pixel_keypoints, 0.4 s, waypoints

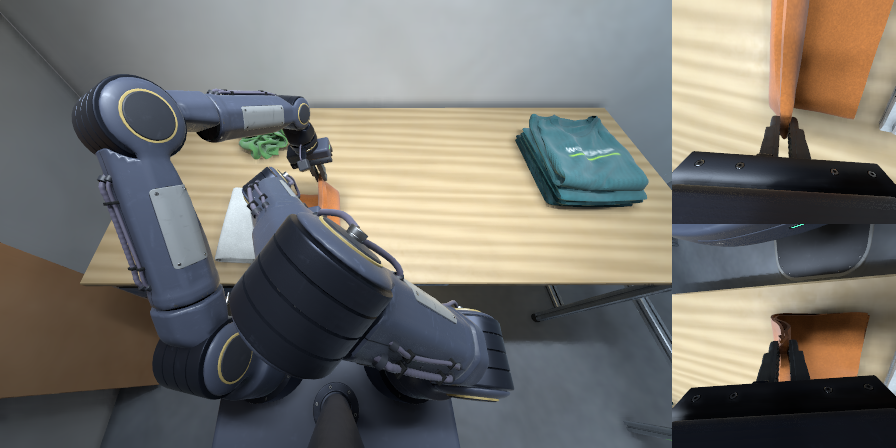R -46 45 644, 35 47 81, -94 18 30, 11. L -44 -139 749, 26 47 84, -97 13 22, 10. Base. Head 0 60. Camera 1496, 0 -50 -87

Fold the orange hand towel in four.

R436501545471530530464532530 L453395534470436525475434526 B500500500
